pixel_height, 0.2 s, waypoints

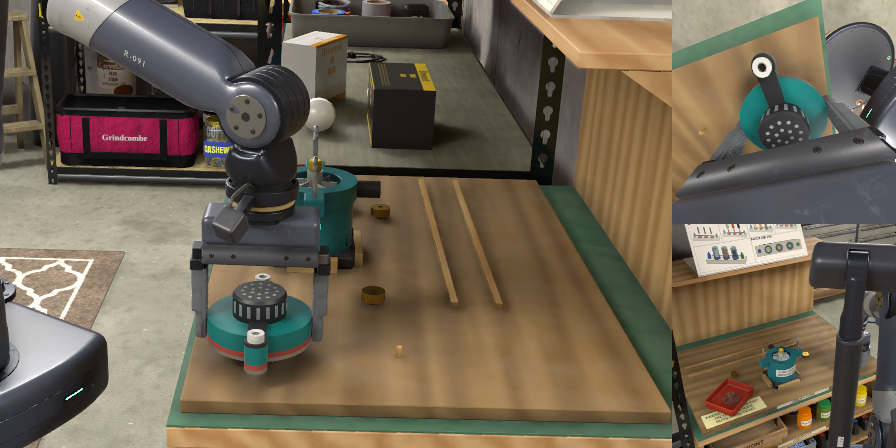R -60 478 979, -1 100 0, -100 -1 -1, 104. Camera 525, 1 35 94, 100 -3 0

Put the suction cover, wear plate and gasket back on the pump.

R260286088500500500486
